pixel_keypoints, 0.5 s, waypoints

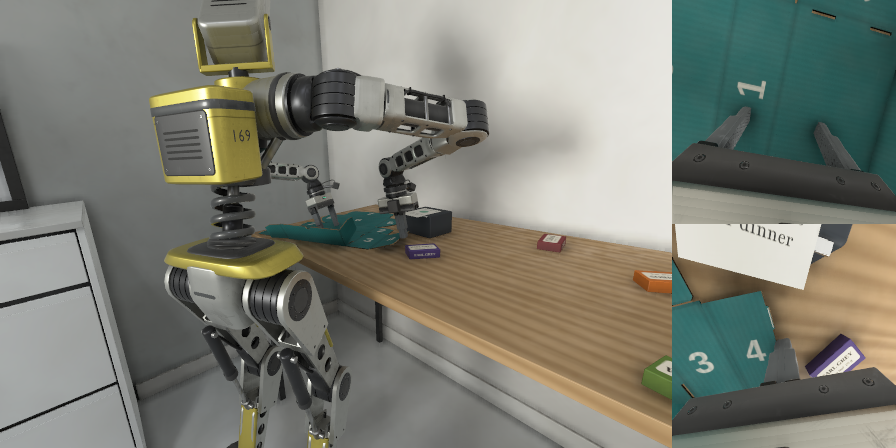R 209 31 984, 21 97 16, 83 -8 -56, 0. L -26 7 1206, 35 94 6, -53 25 -81, 89. Base. Camera 326, -6 -97 -25

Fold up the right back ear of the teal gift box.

R559437490556494502565494498 L481462501483512497501500505 B500500500
